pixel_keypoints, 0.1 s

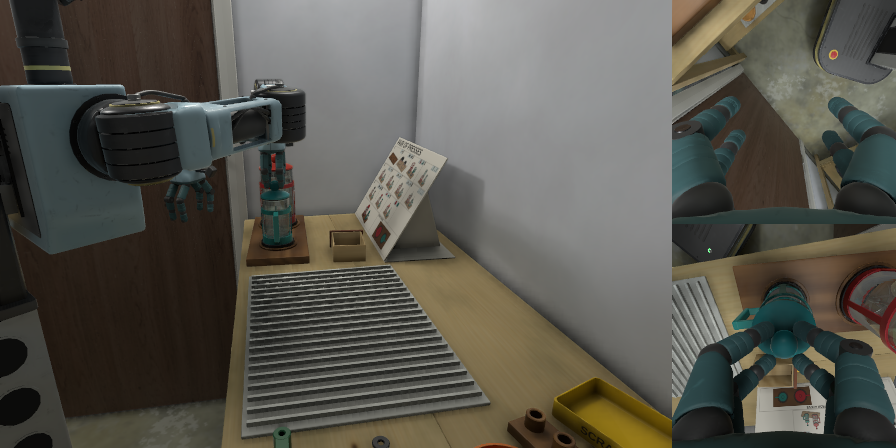R -160 -110 1107, 1 95 31, -4 -31 95, 16, tips 18 -16 131, 19 16 131, -19 16 131, -19 -16 131. L -382 -34 1128, 1 95 32, -43 29 -86, 80, tips 19 48 131, 19 -48 131, -19 -48 131, -19 48 131. Base. Camera 1201, -1 -95 -32

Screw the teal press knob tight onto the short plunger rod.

R435366500437438496439432503t500500500i500501500m500500500r500500500 L351413500341488497370471503t500500500i500500500m500500500r500500500 B500500500
